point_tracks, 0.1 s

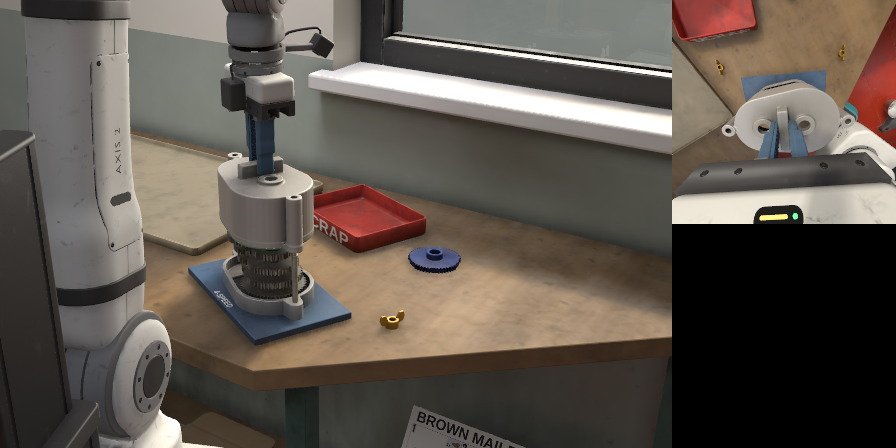R -97 -80 1126, 0 92 40, 50 35 -80, 14. Camera 573, 0 -92 -40
0: (256.8, 69.8, 1.077)
1: (254.9, 157.4, 1.139)
2: (266.0, 165.0, 1.112)

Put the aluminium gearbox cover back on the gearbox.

0: (257.2, 85.7, 1.086)
1: (257.6, 173.4, 1.142)
2: (264.2, 178.1, 1.126)
